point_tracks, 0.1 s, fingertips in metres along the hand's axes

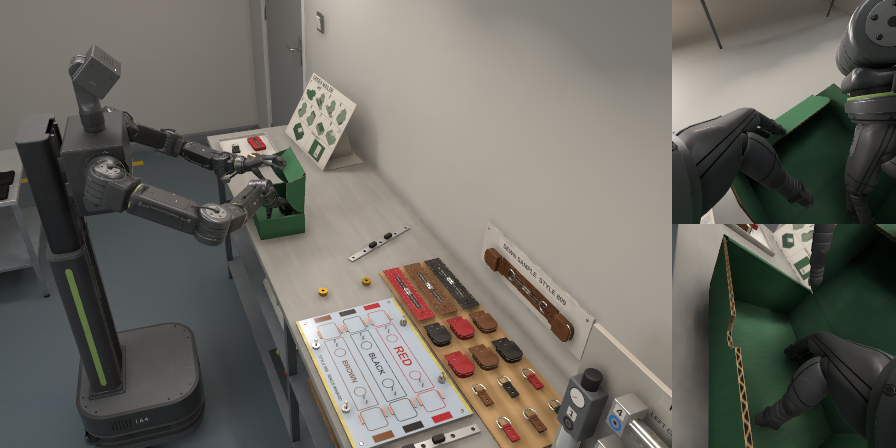R -211 -19 2043, 1 82 57, 45 -51 73, 81, tips 13 -8 103, 18 89 104, 4 88 105, -11 90 102, -24 88 86. L -213 -170 2017, 81 56 16, -54 63 56, 81, tips 12 10 103, 17 -81 107, 4 -93 105, -10 -94 101, -23 -85 87. Base. Camera 1947, 1 -83 -55
0: (273.1, 188.7, 1.975)
1: (267.8, 225.0, 2.006)
2: (282.7, 210.7, 2.080)
3 thumb: (0.013, -0.008, 0.103)
4 index: (0.018, 0.089, 0.104)
5 middle: (0.004, 0.088, 0.105)
6 ring: (-0.011, 0.090, 0.102)
7 little: (-0.024, 0.088, 0.086)
10: (245.4, 154.6, 1.998)
11: (267.4, 184.0, 2.045)
12: (281.2, 164.6, 1.989)
13 thumb: (0.012, 0.010, 0.103)
14 index: (0.017, -0.081, 0.107)
15 middle: (0.004, -0.093, 0.105)
16 ring: (-0.010, -0.094, 0.101)
17 little: (-0.023, -0.085, 0.087)
base: (0.000, 0.000, 0.000)

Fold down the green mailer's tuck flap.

0: (273.6, 190.3, 1.980)
1: (267.8, 226.5, 2.009)
2: (282.6, 212.9, 2.083)
3 thumb: (0.014, -0.006, 0.104)
4 index: (0.017, 0.089, 0.104)
5 middle: (0.004, 0.084, 0.107)
7 little: (-0.024, 0.087, 0.086)
10: (250.6, 158.0, 2.011)
11: (272.6, 186.9, 2.057)
12: (286.2, 167.4, 2.001)
13 thumb: (0.012, 0.010, 0.104)
14 index: (0.017, -0.086, 0.105)
15 middle: (0.003, -0.088, 0.106)
16 ring: (-0.010, -0.089, 0.102)
17 little: (-0.023, -0.088, 0.085)
